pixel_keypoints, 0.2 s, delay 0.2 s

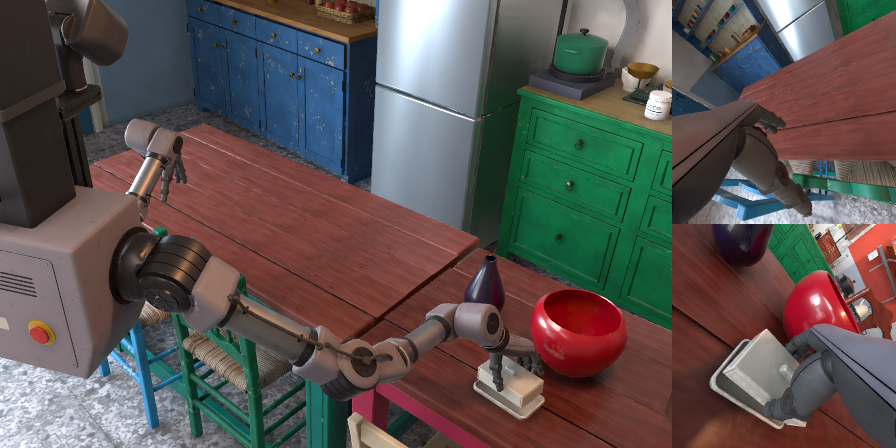R 387 339 1487, 16 93 34, 75 -34 56, 69, tips 15 9 125, 25 93 127, 5 92 125, -15 91 121, -37 88 109. L -445 -96 1828, -4 86 50, -19 49 -85, 96, tips 15 12 123, 26 -105 124, 5 -106 125, -16 -106 122, -40 -102 103. Base. Camera 1898, 1 -85 -52

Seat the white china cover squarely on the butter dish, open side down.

R671663501664745504682722501t502534494i500486501m500488499r500495501l499502499 L333385500 B500500500
